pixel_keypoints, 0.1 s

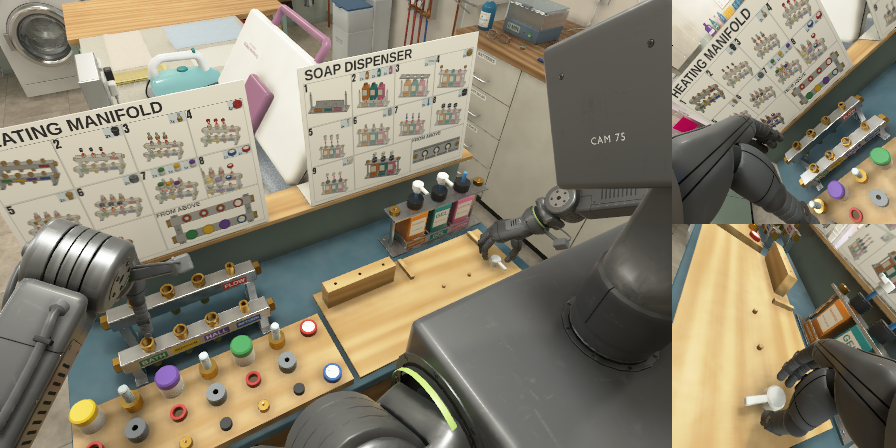R 382 77 1016, -1 72 69, -98 -16 15, 36, tips 13 15 104, 18 63 106, 4 64 105, -10 64 102, -23 66 92. L -257 100 560, -1 72 69, 46 62 -64, 81, tips 13 10 103, 18 -89 104, 3 -90 105, -11 -90 102, -24 -88 86. Base. Camera 794, 1 -72 -69

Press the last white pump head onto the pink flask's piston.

R673495505669552505647547504t499504500i500494500m500495500r500495500l500496500 L272516500 B500500500
